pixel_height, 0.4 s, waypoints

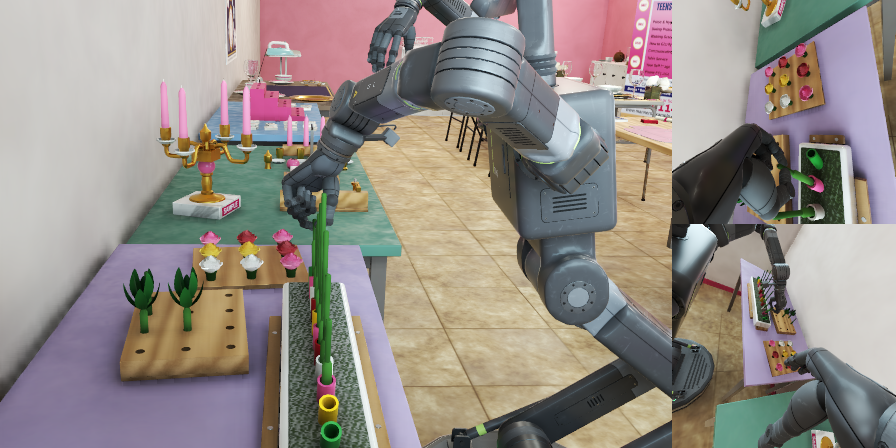R 146 104 1585, 0 100 0, -53 0 -85, 96, tips 15 -12 123, 21 106 124, 4 106 125, -13 107 122, -28 104 102. L -30 343 1076, -4 94 -35, 69 -23 -69, 0, tips 18 -35 106, 19 -53 108, 6 -45 64, -10 -42 57, -22 -41 52. Base. Camera 501, 1 29 96, 100 -3 0

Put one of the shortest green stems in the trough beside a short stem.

R397067397500500500500 L312237149500500501501t500496499i501503498m500500500r500500500l500500500 B500501500
